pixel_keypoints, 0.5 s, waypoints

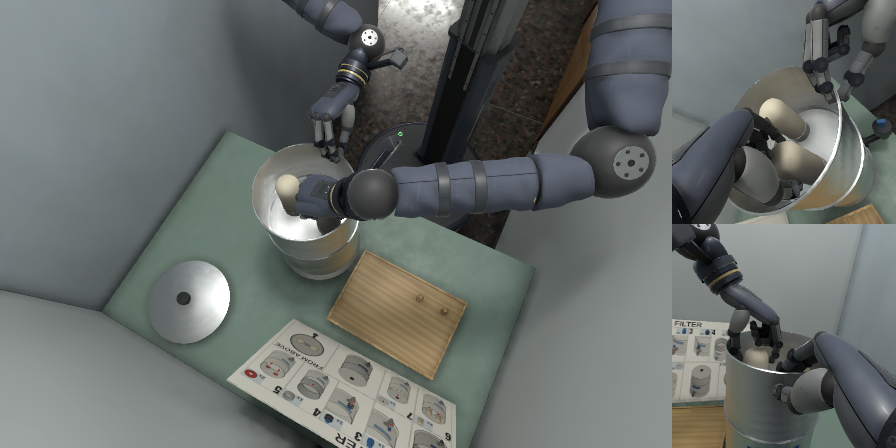R 2 -137 789, 6 91 41, -76 31 -58, 0, tips 14 40 124, 23 55 125, 5 53 126, -10 43 56, -22 42 51. L -19 -32 767, 6 35 94, 87 44 -22, 30, tips 15 -17 124, 15 -79 125, 6 -44 74, -10 -40 66, -22 -39 60. Base. Camera 995, -6 -34 -94

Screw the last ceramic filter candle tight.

R496300500504394500496397500t502520492i498489496m500489494r500500500l501499501 L483432500495481501483465499t502478496i503524495m500500494r500500495l501499496 B500500500
